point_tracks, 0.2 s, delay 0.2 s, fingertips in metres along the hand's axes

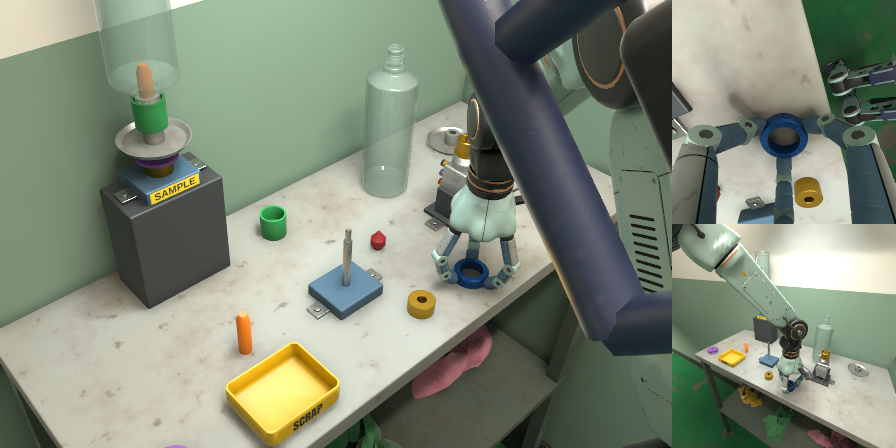R 194 66 1011, -3 77 64, -17 63 -76, 43, tips 0 -29 146, 25 15 146, -26 15 145. Base. Camera 705, 3 -77 -64
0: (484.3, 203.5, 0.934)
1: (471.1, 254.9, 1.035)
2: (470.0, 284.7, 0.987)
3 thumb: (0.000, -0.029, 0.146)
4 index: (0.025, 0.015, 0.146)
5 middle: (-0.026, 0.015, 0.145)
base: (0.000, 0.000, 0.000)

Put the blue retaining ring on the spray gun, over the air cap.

0: (488.6, 177.0, 0.912)
1: (474.6, 235.5, 1.007)
2: (473.8, 257.9, 0.971)
3 thumb: (0.000, -0.007, 0.136)
4 index: (-0.003, -0.002, 0.131)
5 middle: (0.001, -0.001, 0.130)
